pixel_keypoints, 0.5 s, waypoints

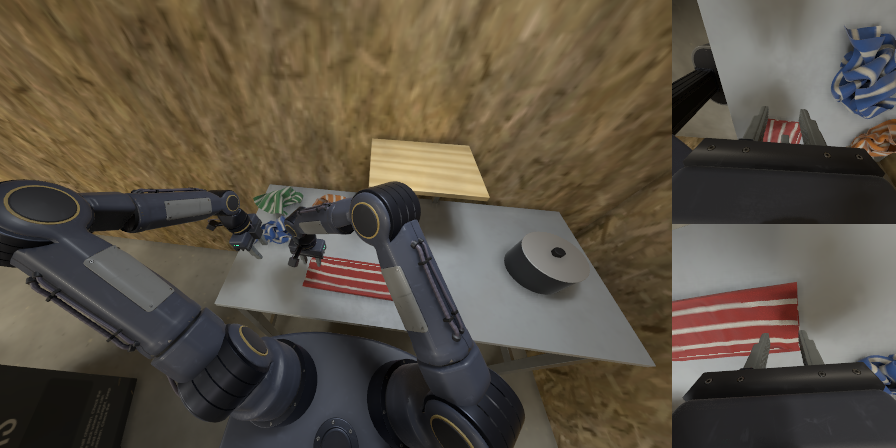R -85 134 802, 7 63 78, -97 -13 19, 41. L -252 84 755, 22 63 75, 13 -78 61, 44. Base. Head 8 52. Camera 790, 0 -61 -79

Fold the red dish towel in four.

R467527502479557504466553500 L406503500428524500421548499 B500500500 E499500
